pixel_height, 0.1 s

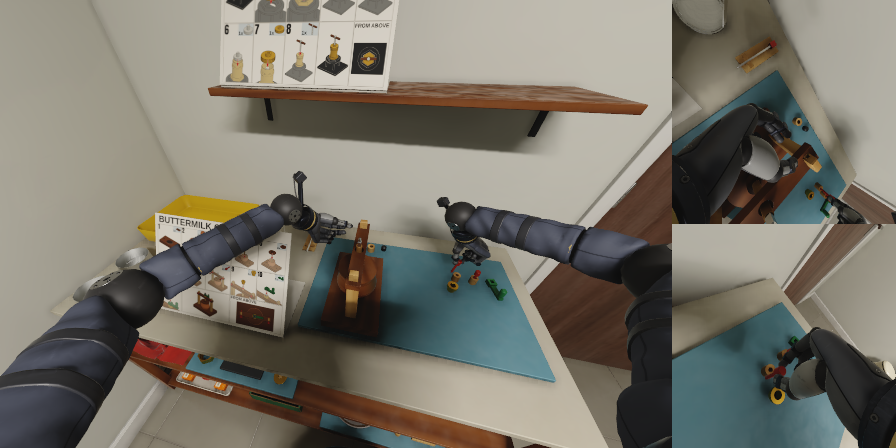R 392 539 481, -10 99 2, 98 10 15, 2, tips 15 36 124, 15 61 125, 6 44 67, -9 40 59, -21 40 53. L 27 436 524, 92 34 17, 38 -76 -52, 30, tips 15 -24 124, 23 -69 125, 6 -69 125, -10 -40 66, -21 -39 59. Base. Camera 647, 0 63 78, 100 0 0

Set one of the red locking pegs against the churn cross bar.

R452256121504500518498t501513495i502487495m500500498r499501498l500501499 L344227211500500500501t500500500i500500500m500500500r500500500l500500500 B500500500
